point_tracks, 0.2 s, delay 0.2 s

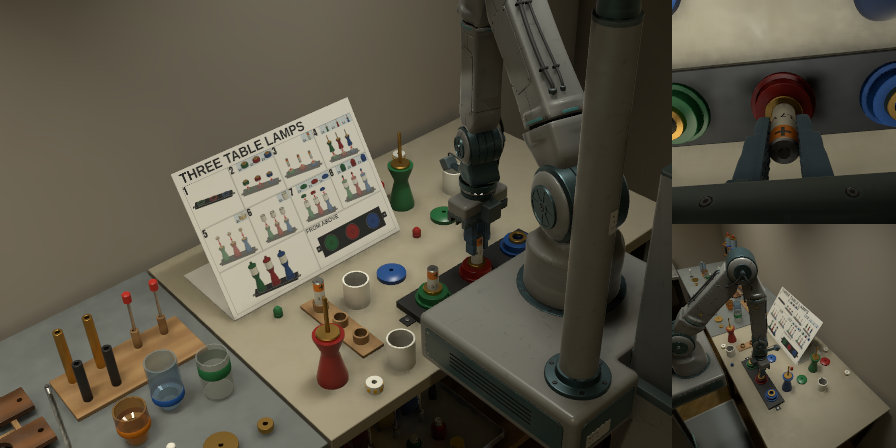R 269 40 1713, 7 82 57, 79 -40 47, 20. Base. Camera 1899, -7 -82 -57
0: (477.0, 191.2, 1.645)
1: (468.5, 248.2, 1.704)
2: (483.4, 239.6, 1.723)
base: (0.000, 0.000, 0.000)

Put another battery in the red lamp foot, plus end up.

0: (476.9, 198.7, 1.654)
1: (470.2, 254.1, 1.716)
2: (481.4, 247.6, 1.730)
